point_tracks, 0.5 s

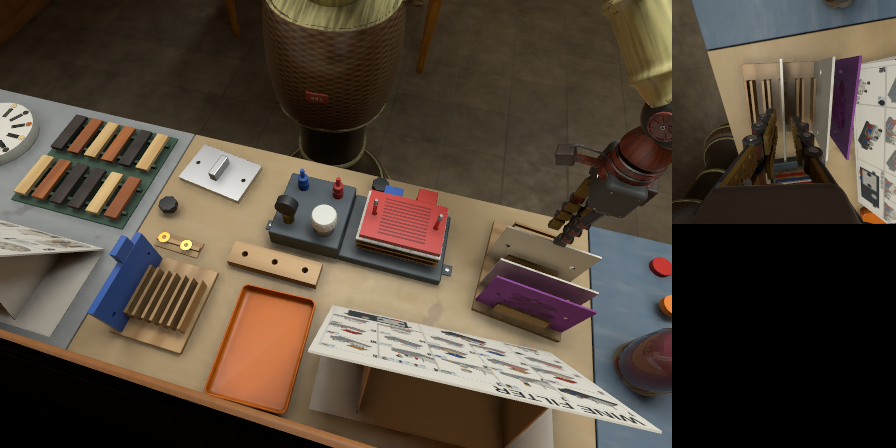R 397 12 706, -1 50 87, -38 80 -47, 19. Base. Camera 785, 2 -50 -87
0: (604.4, 190.6, 0.602)
1: (565.3, 220.9, 0.715)
2: (562.7, 239.2, 0.696)
base: (0.000, 0.000, 0.000)

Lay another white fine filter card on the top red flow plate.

0: (597.1, 197.3, 0.617)
1: (560.1, 225.9, 0.730)
2: (557.5, 243.9, 0.712)
